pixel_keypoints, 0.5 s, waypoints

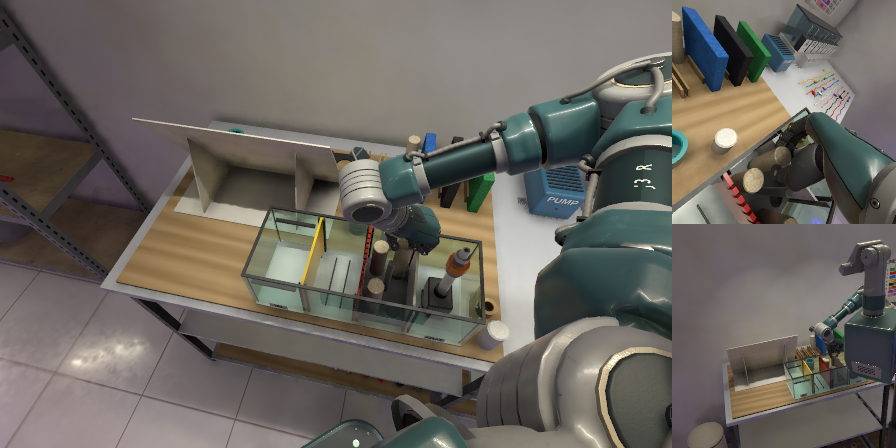R 138 38 649, 0 57 82, 98 -17 12, 25, tips 15 25 124, 24 64 126, 6 65 125, -10 43 56, -22 42 51. Base. Head -28 54. Camera 705, 0 -58 -82

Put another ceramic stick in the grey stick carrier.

R580482528560538526574534523t502517496i498490497m500493497r500500500l500500500 B500500500
